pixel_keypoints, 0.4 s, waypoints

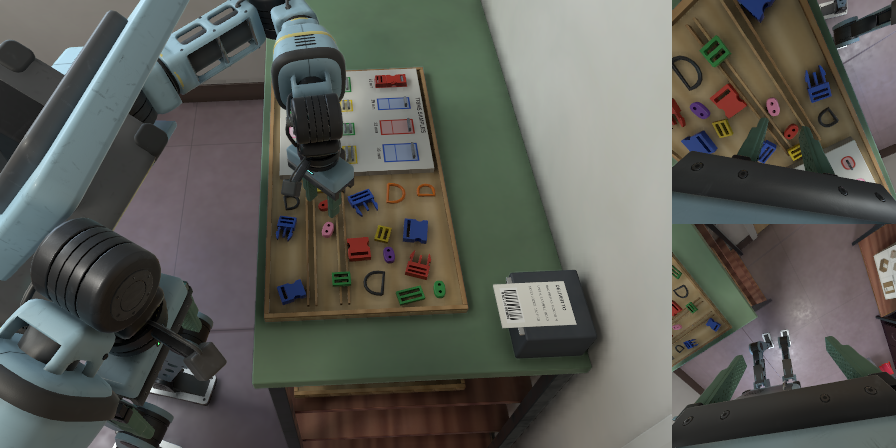R -179 158 621, 2 57 82, -27 79 -55, 110. L -24 -40 1045, 2 57 82, -73 -56 40, 44. Base. Camera 907, -2 -57 -82

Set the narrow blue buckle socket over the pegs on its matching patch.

R297647500 L442529421443564433455611423 B500500500
